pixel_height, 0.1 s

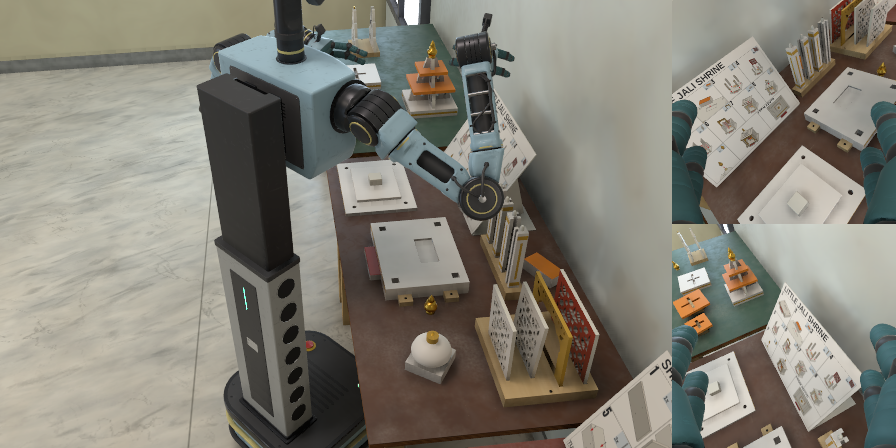R 326 675 1483, 26 48 84, 93 9 -35, 112, tips 19 -66 131, 19 66 131, -19 66 131, -19 -66 131. L 9 811 1738, 76 40 -51, -63 27 -73, 112, tips 19 66 131, 19 -66 131, -19 -66 131, -19 66 131. Base. Camera 1198, -2 62 79, 100 3 0

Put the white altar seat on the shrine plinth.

R483062513498498499489t500512500i500488500m500488500r500512500 L346070387 B500500501
